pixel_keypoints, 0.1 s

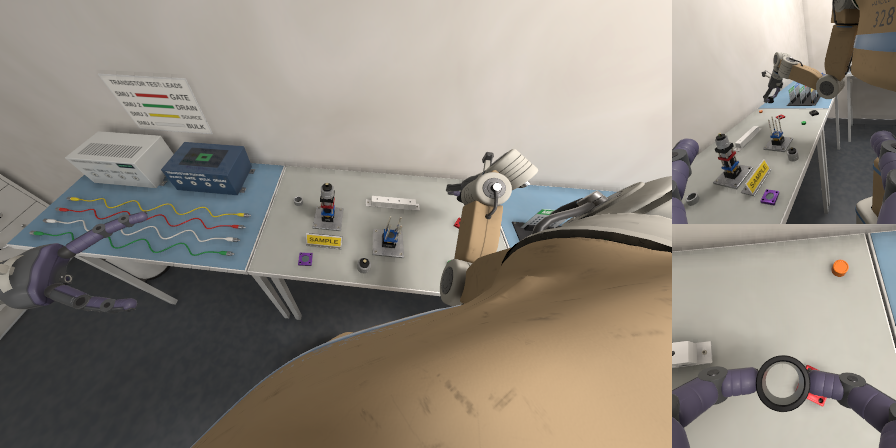R 402 -89 705, 14 10 98, 96 22 -16, 29, tips 0 -24 130, 0 22 130. L -318 52 348, 96 -19 22, 28 85 -46, 126, tips 0 75 146, 0 -74 147. Base. Camera 646, 0 -58 -81

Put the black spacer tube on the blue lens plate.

R638437445613452453624456457t500505498i500492497 L200576499289619499302490500 B500500500
